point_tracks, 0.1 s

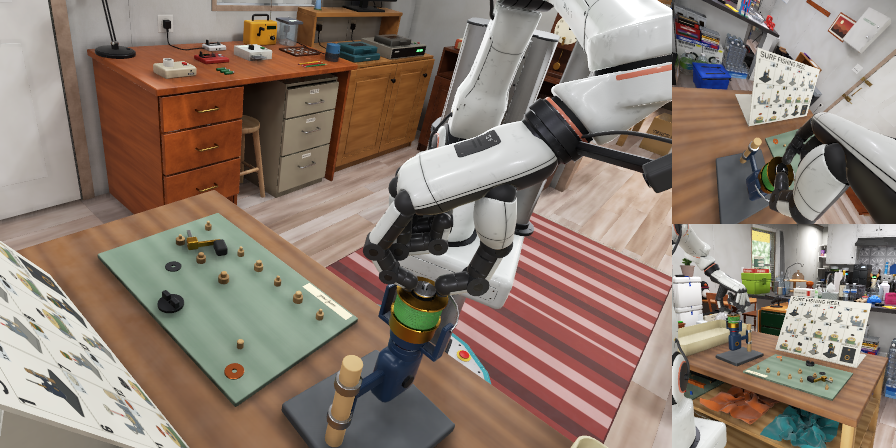R 93 71 500, -14 85 51, -99 -17 1, 7, tips 25 45 155, 25 84 157, 9 64 89, -15 61 80, -31 59 73. Base. Camera 520, 15 -83 -53
0: (450.4, 190.8, 0.440)
1: (433.4, 291.0, 0.500)
2: (408.5, 286.7, 0.500)
3: (0.025, 0.045, 0.155)
4: (0.025, 0.084, 0.157)
5: (0.009, 0.064, 0.089)
6: (-0.015, 0.061, 0.080)
7: (-0.031, 0.059, 0.073)
base: (0.000, 0.000, 0.000)

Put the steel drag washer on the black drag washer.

0: (449.5, 194.1, 0.441)
1: (429.3, 293.0, 0.502)
2: (411.1, 289.9, 0.502)
3: (0.025, 0.052, 0.152)
4: (0.026, 0.078, 0.153)
5: (0.009, 0.064, 0.090)
6: (-0.015, 0.061, 0.079)
7: (-0.030, 0.059, 0.072)
